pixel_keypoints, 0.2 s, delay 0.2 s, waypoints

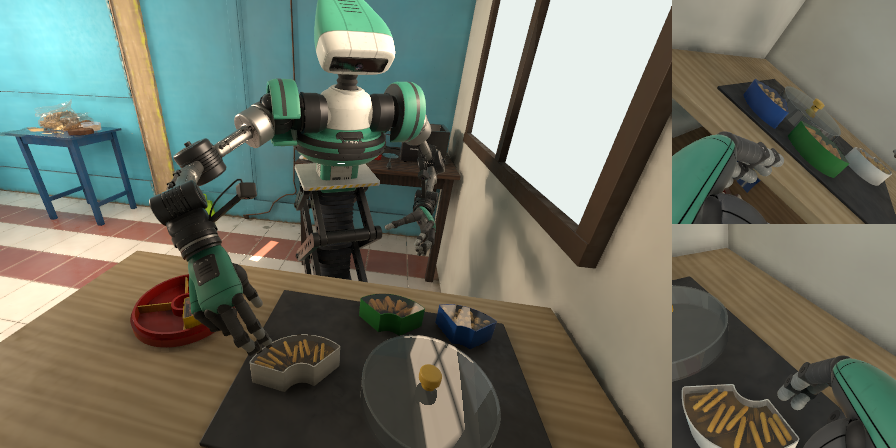R -124 154 492, 39 75 53, 28 45 -85, 77, tips 15 0 125, 24 93 125, 7 93 126, -10 41 66, -21 39 59. L 184 30 842, -83 44 -35, -53 -39 76, 96, tips 15 12 123, 21 -106 124, 4 -106 125, -13 -107 122, -28 -104 102. Base. Camera 467, 3 -90 -44

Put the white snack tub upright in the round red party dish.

R393582486434630480437697481t500500500i500500500m500500500r500500500l501500500 L597487500 B500500500
